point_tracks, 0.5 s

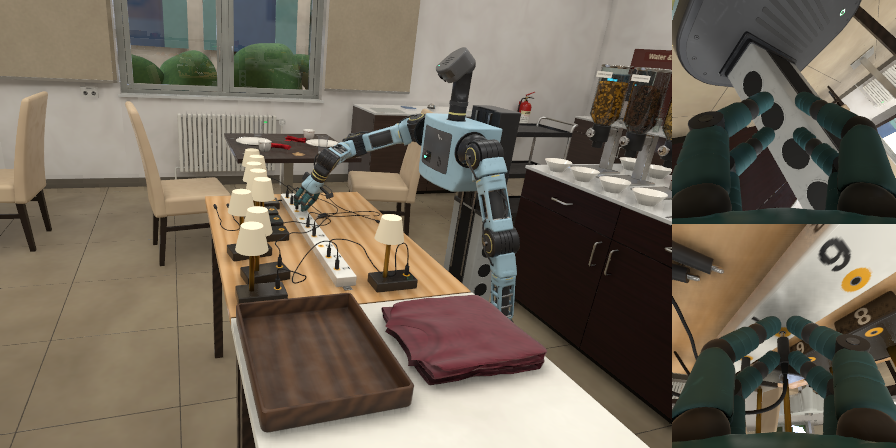R -132 -73 1856, -48 73 49, -51 22 -83, 4, tips 18 -10 131, 19 10 131, -19 11 131, -19 -11 131. L 514 411 1808, -16 31 94, -75 -66 9, 17, tips 19 17 131, 19 -17 131, -19 -16 131, -19 17 131. Base. Camera 1465, 7 -93 -36
0: (314.8, 180.0, 1.798)
1: (302.4, 203.5, 1.866)
2: (298.9, 204.7, 1.846)
3: (0.018, -0.010, 0.131)
4: (0.019, 0.010, 0.131)
5: (-0.019, 0.011, 0.131)
6: (-0.019, -0.011, 0.131)
10: (486.3, 329.0, 1.696)
11: (467.8, 328.9, 1.810)
12: (475.5, 335.6, 1.806)
13: (0.019, 0.017, 0.131)
14: (0.019, -0.017, 0.131)
15: (-0.019, -0.016, 0.131)
16: (-0.019, 0.017, 0.131)
base: (0.000, 0.000, 0.000)

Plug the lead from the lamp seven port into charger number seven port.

0: (314.7, 180.8, 1.799)
1: (302.3, 204.3, 1.867)
2: (298.9, 205.4, 1.847)
5: (-0.019, -0.012, 0.119)
6: (-0.019, 0.014, 0.117)
10: (486.2, 329.0, 1.696)
11: (467.8, 328.9, 1.810)
12: (475.5, 335.7, 1.806)
13: (0.019, 0.016, 0.131)
15: (-0.019, -0.017, 0.131)
